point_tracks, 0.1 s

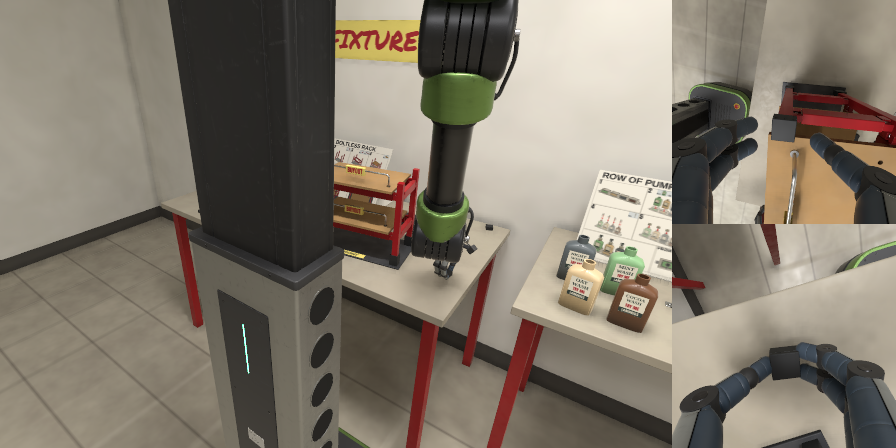R 355 151 1261, -1 90 44, -73 30 -62, 21, tips 0 -18 143, 12 20 146, -12 20 146. L -92 -228 1379, -4 92 38, 47 -32 82, 51, tips 0 34 145, 12 -34 147, -12 -33 147. Base. Camera 1477, 1 -90 -44
0: (451.1, 237.2, 1.208)
1: (449.5, 267.9, 1.273)
2: (442.4, 272.7, 1.248)
3: (0.000, -0.018, 0.143)
4: (0.012, 0.020, 0.146)
5: (-0.012, 0.020, 0.146)
10: (309.1, 122.7, 1.333)
11: (313.8, 155.8, 1.408)
12: (303.2, 159.6, 1.350)
13: (0.000, 0.034, 0.145)
14: (0.012, -0.034, 0.147)
15: (-0.012, -0.033, 0.147)
base: (0.000, 0.000, 0.000)

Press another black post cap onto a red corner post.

0: (449.8, 214.4, 1.187)
1: (446.9, 247.9, 1.247)
2: (442.5, 250.7, 1.231)
3: (0.000, 0.006, 0.132)
4: (0.012, -0.002, 0.137)
5: (-0.012, -0.001, 0.137)
10: (316.5, 112.0, 1.321)
11: (321.3, 146.1, 1.395)
12: (310.1, 149.3, 1.338)
15: (-0.012, -0.034, 0.147)
